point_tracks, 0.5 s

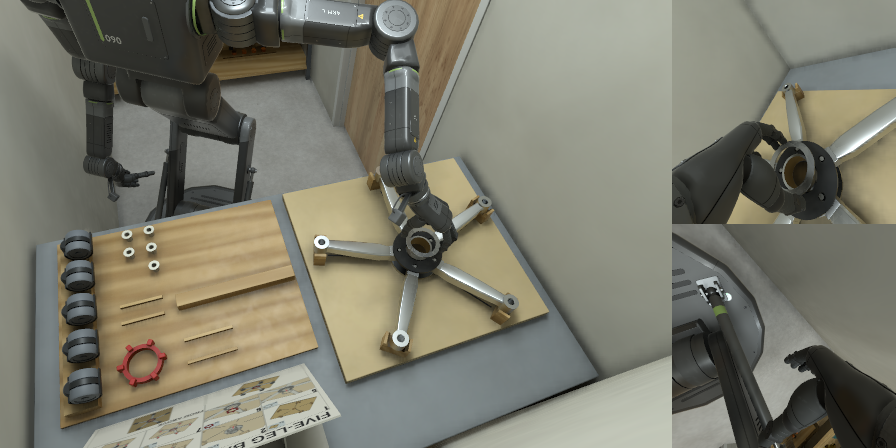R -704 -167 1555, 59 -13 80, -76 27 60, 96, tips 15 -12 123, 21 106 124, 4 106 125, -12 107 122, -28 104 102. L 209 37 1005, -10 54 84, -95 -30 8, 76, tips 15 0 125, 23 -92 125, 6 -91 125, -10 -41 61, -21 -40 56. Base. Camera 1776, 11 -54 -84
0: (109.3, 178.8, 1.459)
1: (150.4, 172.1, 1.520)
2: (134.9, 182.6, 1.590)
3: (0.015, -0.012, 0.123)
4: (0.021, 0.106, 0.124)
5: (0.004, 0.106, 0.125)
6: (-0.012, 0.107, 0.122)
7: (-0.028, 0.104, 0.102)
10: (438.7, 210.0, 0.905)
11: (403.7, 232.5, 1.009)
12: (443.1, 244.9, 1.001)
13: (0.015, 0.000, 0.125)
14: (0.023, -0.092, 0.125)
15: (0.006, -0.091, 0.125)
16: (-0.010, -0.041, 0.061)
17: (-0.021, -0.040, 0.056)
base: (0.000, 0.000, 0.000)

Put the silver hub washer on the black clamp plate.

0: (109.3, 178.8, 1.459)
1: (150.4, 172.1, 1.520)
2: (134.9, 182.5, 1.590)
6: (-0.013, 0.107, 0.122)
10: (442.0, 217.1, 0.930)
11: (406.2, 237.3, 1.031)
12: (437.9, 249.1, 1.031)
13: (0.016, -0.006, 0.125)
14: (0.024, -0.090, 0.125)
15: (0.006, -0.089, 0.125)
17: (-0.021, -0.040, 0.055)
